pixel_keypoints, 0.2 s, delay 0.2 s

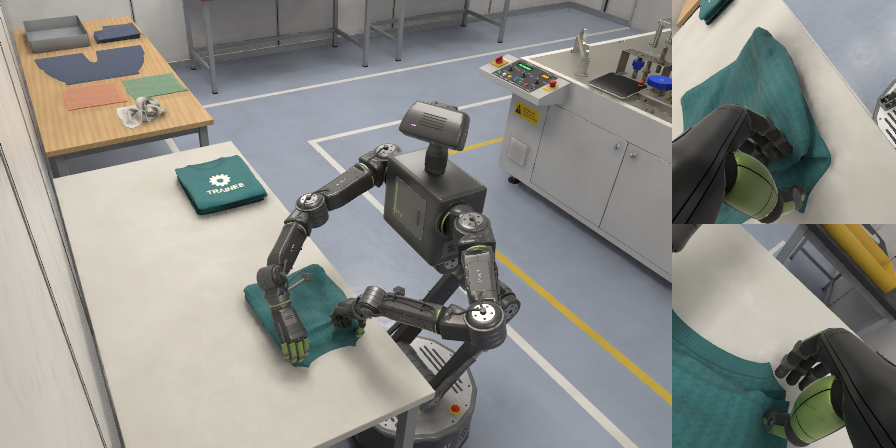R -110 353 1633, -2 83 56, 52 49 -70, 35, tips 15 22 124, 21 72 125, 4 72 125, -13 72 122, -28 74 109. L 49 302 1705, -3 82 58, 53 50 -69, 34, tips 15 -22 124, 21 -71 125, 4 -71 125, -13 -72 121, -28 -74 109. Base. Camera 1274, 2 -81 -58

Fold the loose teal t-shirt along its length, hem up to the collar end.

R461644496459689489467704490t500499500i500501500m500501500r500500500l500500500 L522612495526669489516653491t500500500i500500500m500500500r500500500l500500500
